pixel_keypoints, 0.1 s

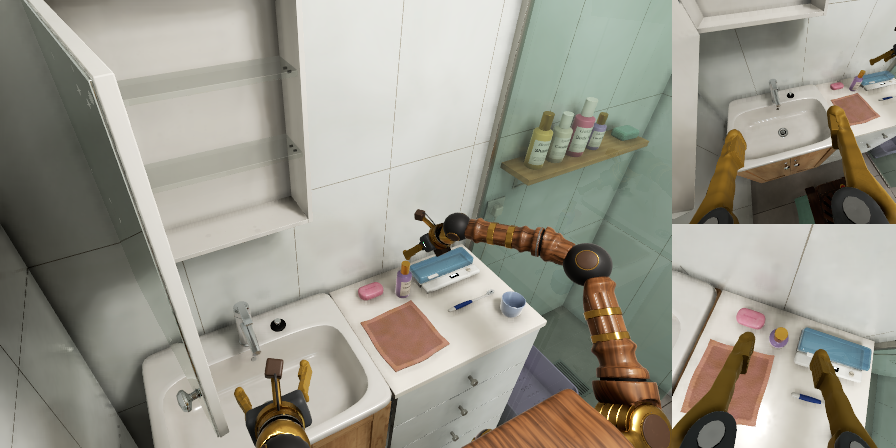R 248 76 1302, -30 33 90, 86 -31 40, 70. L -104 268 734, -21 -13 97, 92 -35 15, 100. Camera 1923, -1 -78 -62

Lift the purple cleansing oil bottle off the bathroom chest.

R600528513 L445810524472727520406770520
